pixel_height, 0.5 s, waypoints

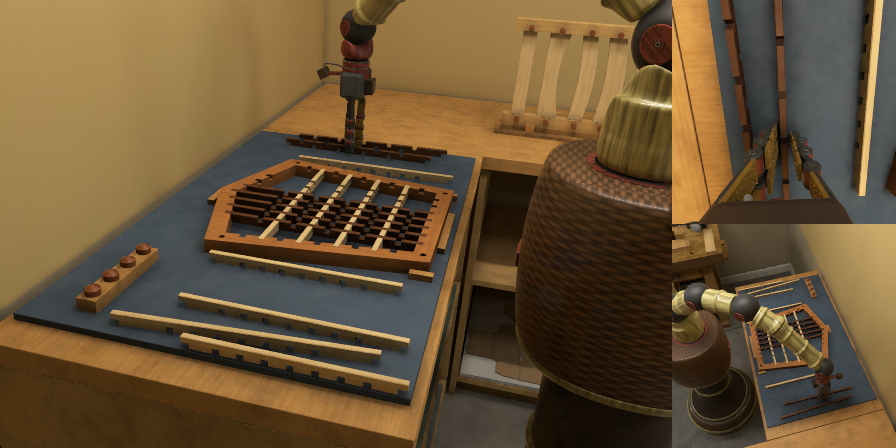R 60 499 1538, 0 100 0, -27 0 -96, 19. Base. Camera 537, 2 42 91, 100 -4 0

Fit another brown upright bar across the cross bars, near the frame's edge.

R351142038500500499481 B500500500
